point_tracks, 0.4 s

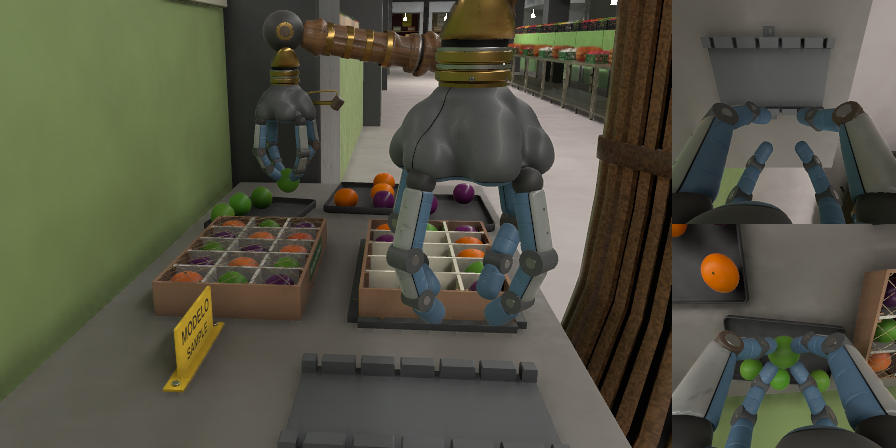R -103 -112 1326, 1 96 29, -82 17 -54, 33, tips 0 -27 178, 26 0 178, 0 26 178, -26 0 178. L 111 60 554, 1 96 28, 77 -19 61, 55, tips 0 37 179, 37 0 179, 0 -37 178, -37 0 179. Camera 1195, 0 -96 -28
0: (284.7, 112.8, 1.291)
1: (297.1, 168.5, 1.340)
2: (275.4, 171.5, 1.311)
3: (0.000, -0.027, 0.178)
4: (0.026, 0.000, 0.178)
5: (0.000, 0.026, 0.178)
6: (-0.026, 0.000, 0.178)
10: (467.6, 157.0, 0.520)
11: (487.0, 280.8, 0.577)
12: (432.4, 302.5, 0.531)
13: (0.000, 0.037, 0.179)
14: (0.037, 0.000, 0.179)
15: (0.000, -0.037, 0.178)
16: (-0.037, 0.000, 0.179)

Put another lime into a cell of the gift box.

0: (304.1, 112.8, 1.209)
1: (313.4, 172.5, 1.254)
2: (297.1, 175.0, 1.232)
3: (0.000, -0.021, 0.175)
4: (0.016, 0.000, 0.174)
5: (0.001, 0.017, 0.174)
6: (-0.017, 0.000, 0.174)
10: (468.0, 157.2, 0.520)
11: (487.5, 281.0, 0.577)
12: (432.7, 302.8, 0.531)
13: (0.000, 0.038, 0.179)
